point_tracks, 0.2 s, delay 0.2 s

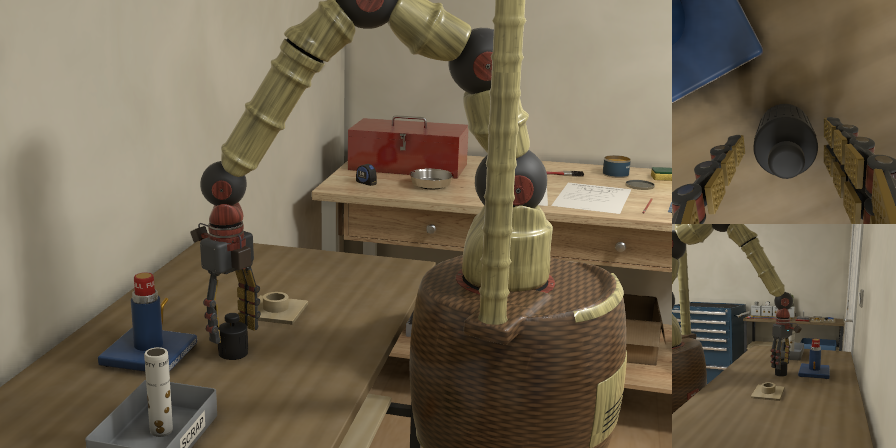R -197 191 1710, 1 95 32, 65 -25 72, 73. Camera 1628, 0 -95 -31
0: (227.2, 265.2, 1.672)
1: (212.2, 333.0, 1.677)
2: (248.2, 316.7, 1.743)

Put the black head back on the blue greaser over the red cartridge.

0: (229.0, 281.3, 1.683)
1: (219.0, 346.0, 1.697)
2: (244.3, 334.3, 1.744)
